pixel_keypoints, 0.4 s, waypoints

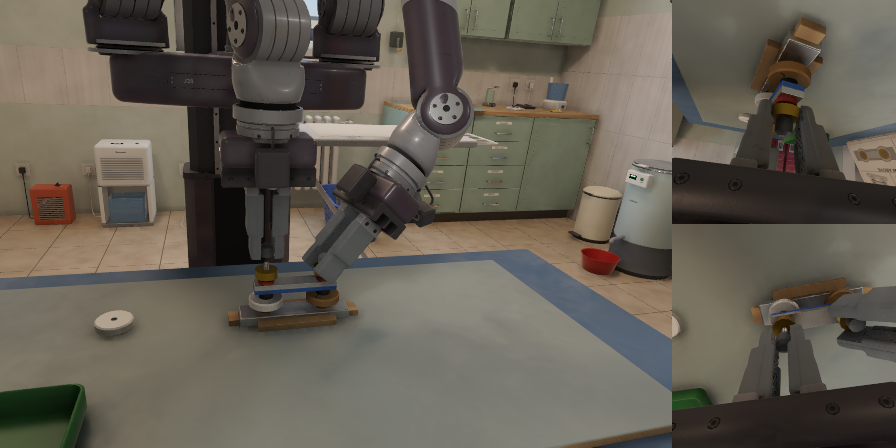R -78 23 518, -7 94 34, 96 -3 27, 14. L -16 46 544, -64 77 -4, 45 32 -83, 24. Base. Camera 308, 6 -94 -34

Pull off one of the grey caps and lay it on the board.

R408370539401525540418525532 L549443500489565521482555484 B500500500
